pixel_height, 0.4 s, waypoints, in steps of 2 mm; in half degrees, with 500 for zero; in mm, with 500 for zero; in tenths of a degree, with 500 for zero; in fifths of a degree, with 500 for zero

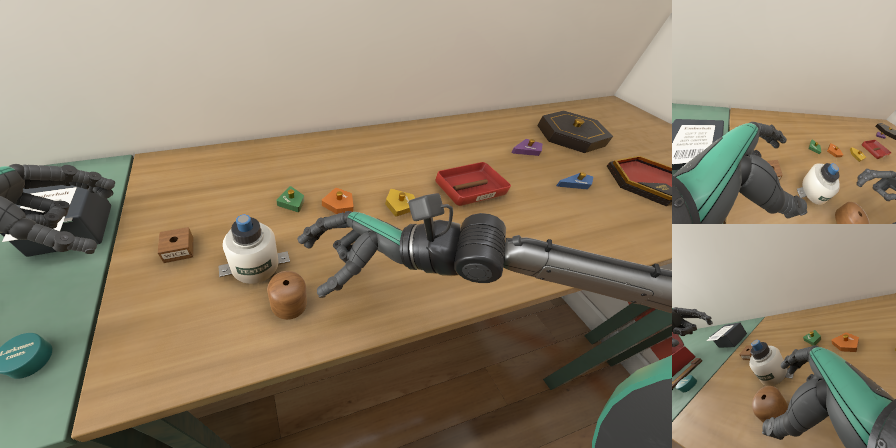R -13 373 274, -78 57 -26, -31 1 95, 78, tips 15 0 125, 24 93 126, 6 93 125, -10 40 66, -21 39 60. L -289 282 272, 79 57 23, 26 3 -96, 85, tips 15 3 124, 24 -96 125, 6 -97 125, -10 -40 66, -22 -39 59. Base. Head -17 39. Camera 1283, 3 73 69, 100 -4 0

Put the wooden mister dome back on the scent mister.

R278291427500501501501t500500500i500500500m500500500r500500499l500500500 L090212501497495498501t500500500i500500500m500499500r500500500l500500500 B500500500
